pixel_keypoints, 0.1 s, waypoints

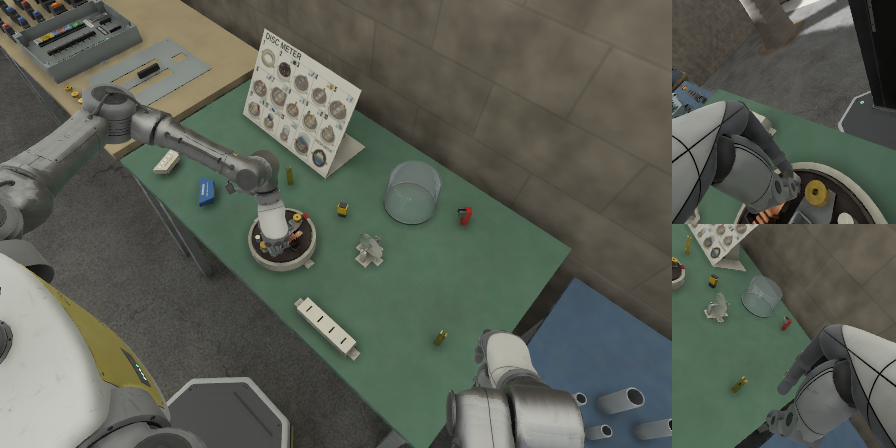R 246 249 710, 0 54 84, 23 -82 52, 9, tips 16 32 134, 17 69 136, 7 46 80, -11 44 71. L -169 66 1109, -3 54 84, -31 -80 51, 0, tips 17 -40 134, 17 -64 136, 7 -48 70, -11 -46 62. Base. Camera 1044, 1 -54 -84

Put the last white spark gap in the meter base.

R666685499641730498642699501t500500500i500500500m500500500r500500500 L431501503436531504438541504t501493498i501508498m500500500r500500500 B499499500
